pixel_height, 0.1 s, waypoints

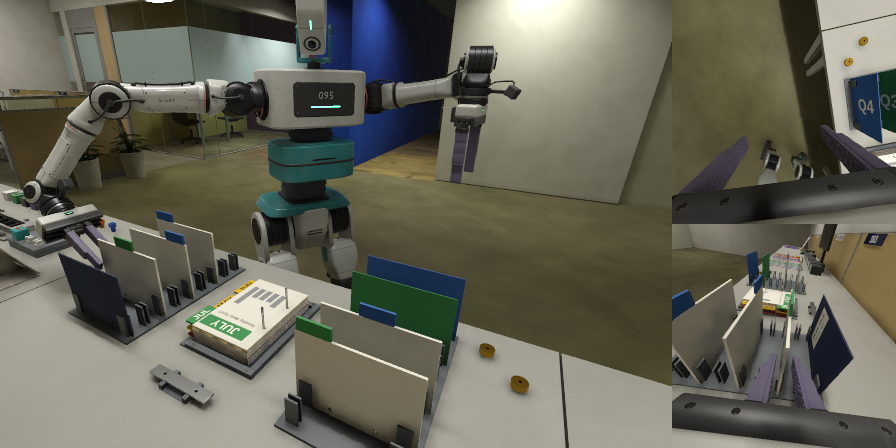R -557 412 760, 75 53 -40, -47 -1 -88, 27. L 326 211 878, 0 100 0, -53 0 -85, 128. Base. Camera 512, 0 38 93, 100 -1 0

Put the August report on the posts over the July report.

R105259100501501500473 L462171302500501500500 B500500499
